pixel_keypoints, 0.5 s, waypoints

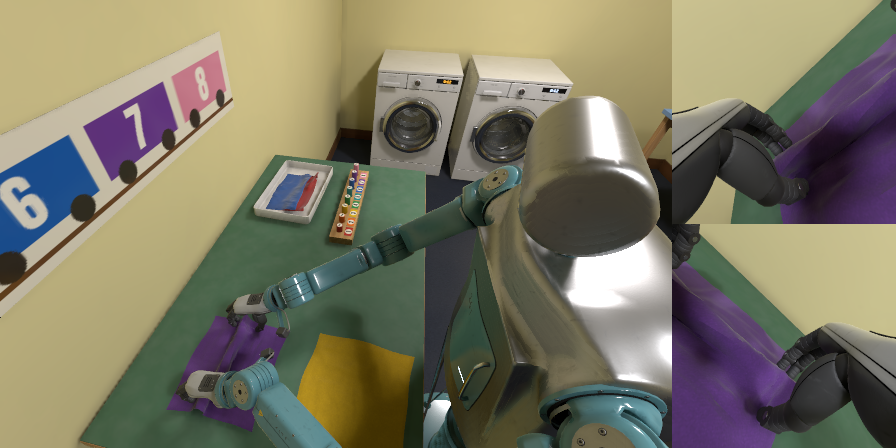R -239 270 896, -23 71 67, -95 -30 -1, 48, tips 15 15 125, 21 79 126, 4 77 125. L -293 393 757, -24 70 67, 96 29 3, 41, tips 15 -20 124, 21 -76 126, 4 -77 125. Base. Camera 818, 1 -75 -66

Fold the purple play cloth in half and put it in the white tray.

R415612501422654501403645501t500507500i500490500m500493500 L372727501385763500362753501t500497499i500504499m500502500
